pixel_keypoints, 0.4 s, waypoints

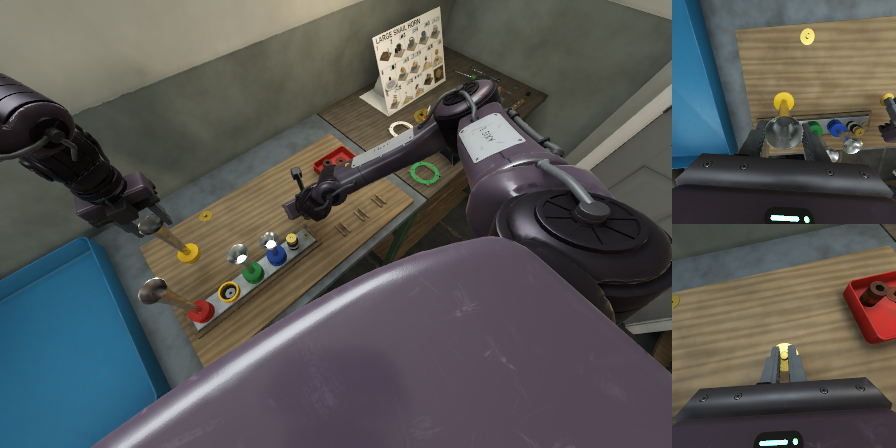R -124 -66 807, -35 -9 93, 84 -47 27, 10. L -394 2 543, 0 49 87, 85 -47 26, 49. Camera 752, 0 -50 -87

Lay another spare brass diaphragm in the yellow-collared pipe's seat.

R478524333462518356468513355 L273449497331491496302509500
